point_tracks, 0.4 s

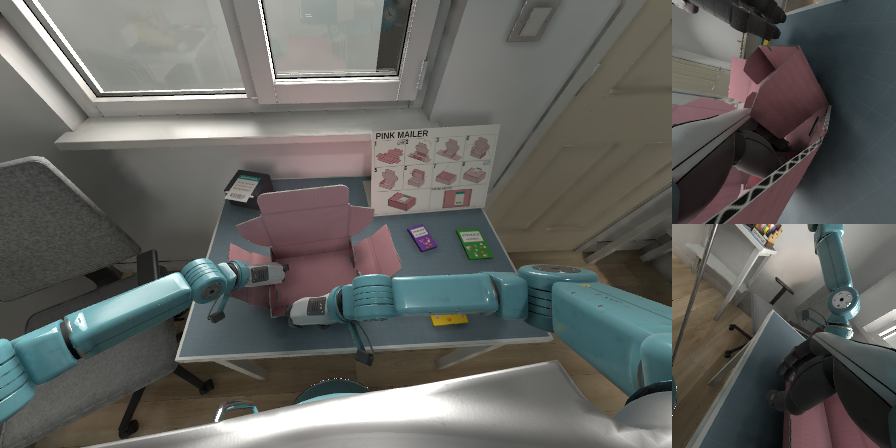R -62 227 561, -10 55 83, -99 -16 -1, 25, tips 15 27 124, 21 67 125, 4 68 125. L -170 137 690, -6 11 99, -99 12 -7, 0, tips 14 -40 124, 21 -52 126, 4 -52 125. Base. Camera 655, 0 -60 -80
0: (308.3, 308.6, 0.462)
1: (317.8, 324.1, 0.562)
2: (298.1, 321.0, 0.561)
3: (0.015, 0.027, 0.124)
4: (0.021, 0.067, 0.125)
5: (0.004, 0.068, 0.125)
10: (264.8, 276.4, 0.571)
11: (270.7, 272.4, 0.689)
12: (277.9, 271.5, 0.690)
13: (0.014, -0.040, 0.124)
14: (0.021, -0.052, 0.126)
15: (0.004, -0.052, 0.125)
base: (0.000, 0.000, 0.000)

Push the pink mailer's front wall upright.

0: (306.6, 289.9, 0.488)
1: (313.6, 307.6, 0.588)
2: (299.4, 305.4, 0.587)
3: (0.016, 0.032, 0.123)
4: (0.021, 0.064, 0.125)
5: (0.004, 0.065, 0.124)
10: (266.0, 282.0, 0.578)
11: (270.7, 274.0, 0.697)
12: (277.9, 273.1, 0.698)
13: (0.018, -0.065, 0.113)
14: (0.019, -0.033, 0.117)
15: (0.004, -0.044, 0.121)
